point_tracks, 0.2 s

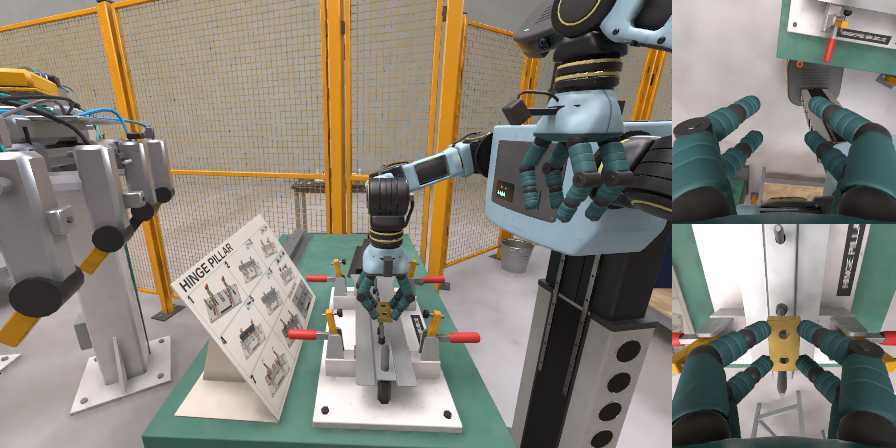R 93 163 602, 2 96 29, 100 0 -6, 21, tips 18 -18 130, 19 19 130, -19 19 130, -19 -18 130. L 289 -26 396, 2 96 29, -7 -29 95, 41, tips 19 29 131, 19 -28 131, -19 -28 131, -19 28 131. Base. Camera 487, -2 -96 -29
0: (384.7, 249.4, 0.567)
1: (372.3, 306.6, 0.603)
2: (393.4, 306.9, 0.601)
3: (0.018, -0.018, 0.130)
4: (0.019, 0.019, 0.130)
5: (-0.019, 0.019, 0.130)
6: (-0.019, -0.018, 0.130)
10: (579.8, 103.0, 0.361)
11: (543.3, 198.0, 0.425)
12: (580.0, 208.7, 0.367)
13: (0.019, 0.029, 0.131)
14: (0.019, -0.028, 0.131)
15: (-0.019, -0.028, 0.131)
16: (-0.019, 0.028, 0.131)
base: (0.000, 0.000, 0.000)

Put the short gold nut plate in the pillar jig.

0: (384.5, 250.1, 0.567)
1: (375.9, 307.5, 0.602)
2: (389.2, 307.8, 0.601)
3: (0.019, 0.009, 0.116)
4: (0.019, -0.025, 0.098)
5: (-0.019, -0.025, 0.099)
6: (-0.019, 0.024, 0.100)
10: (579.5, 103.0, 0.362)
11: (543.1, 197.8, 0.426)
12: (579.8, 208.6, 0.368)
14: (0.019, -0.029, 0.131)
15: (-0.019, -0.029, 0.131)
16: (-0.019, 0.029, 0.131)
